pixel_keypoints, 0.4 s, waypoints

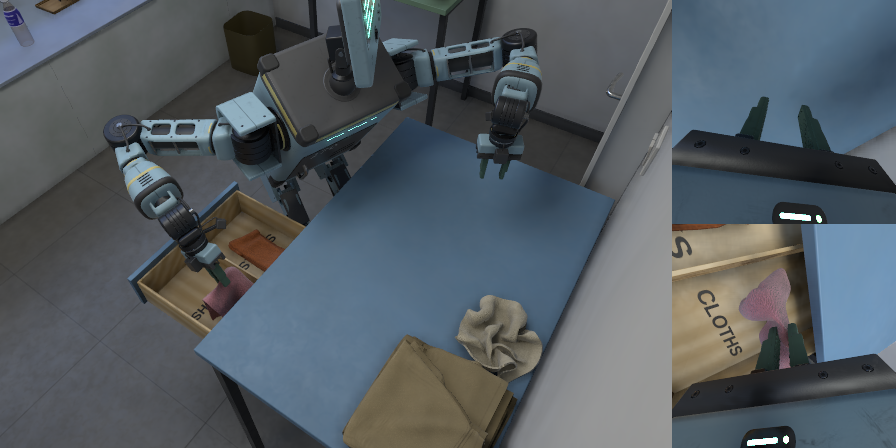R -298 149 1378, 41 75 52, 72 8 -69, 12. L 427 -138 1432, 3 64 77, 100 5 -7, 41. Base. Camera 1962, -3 -63 -77

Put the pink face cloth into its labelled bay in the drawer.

R346550598372595579376595582 L663373500 B500500500
